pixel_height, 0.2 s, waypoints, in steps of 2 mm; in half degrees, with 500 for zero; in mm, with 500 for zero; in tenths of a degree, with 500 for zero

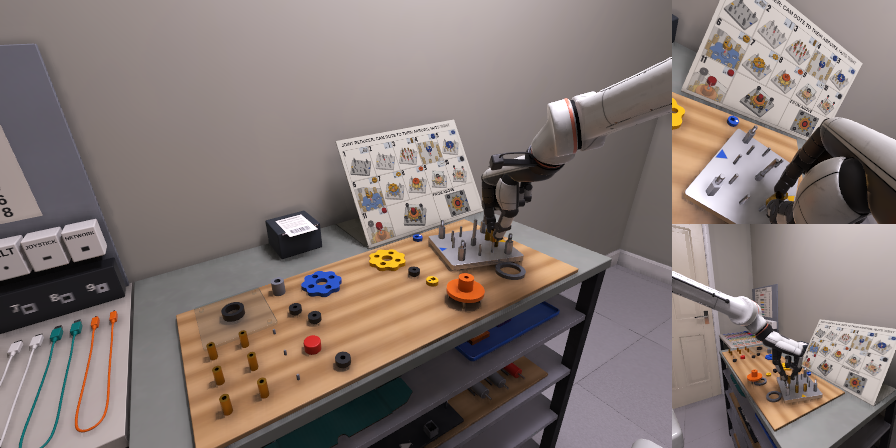R 334 368 716, -1 100 6, -10 -6 99, 0, tips 22 51 176, 23 80 179, 9 64 89, -15 61 79, -31 60 72. Base. Camera 1257, -3 42 91, 100 8 0

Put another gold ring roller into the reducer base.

R495232439500500500501t501511497i502489496m500500500r500500500l501500500 B500500500
